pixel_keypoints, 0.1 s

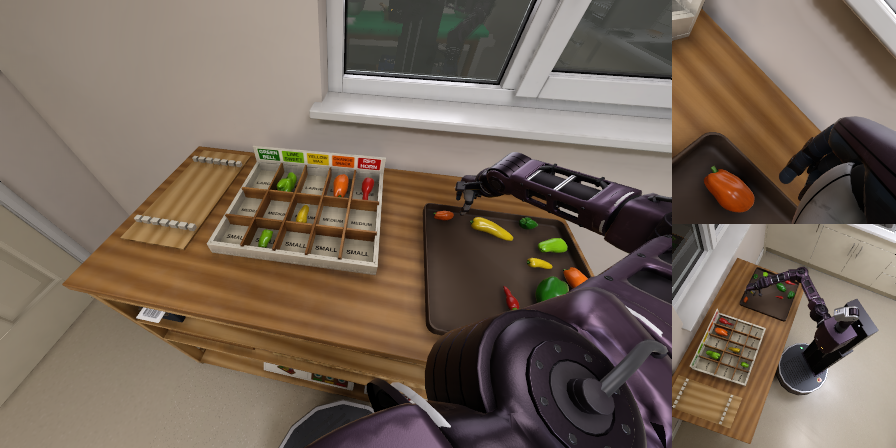R 335 -54 694, 0 66 75, 12 -75 66, 28, tips 13 11 105, 12 67 106, 5 36 62, -9 34 55, -18 33 50. Base. Head -34 49. Camera 583, 0 -66 -75

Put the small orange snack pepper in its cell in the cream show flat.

R639417508622478513620463504t500502500i500498500m500500499r500500500l501500499 B500500500
